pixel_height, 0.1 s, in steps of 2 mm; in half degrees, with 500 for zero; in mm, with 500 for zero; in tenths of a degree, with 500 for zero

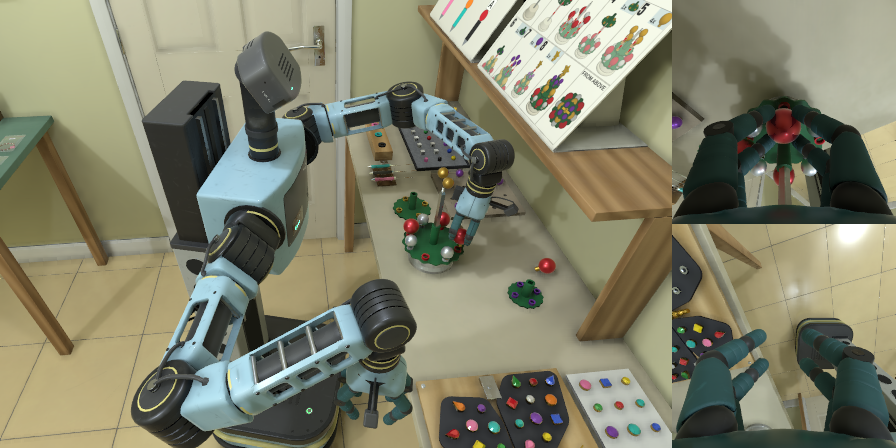R 55 662 338, 0 100 0, -99 0 16, 36, tips 19 -26 131, 19 26 131, -19 26 131, -19 -26 131. L 298 713 785, -8 100 3, -46 -1 -89, 16, tips 19 16 130, 19 -17 131, -19 -17 130, -19 17 130. Base. Camera 1601, 0 65 76, 100 0 0

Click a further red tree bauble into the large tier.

R372403470500500500501t500500500i500500500m500500500r500500500 L460237438500500500485t499489496i500518493m500518493r500482493 B500500500
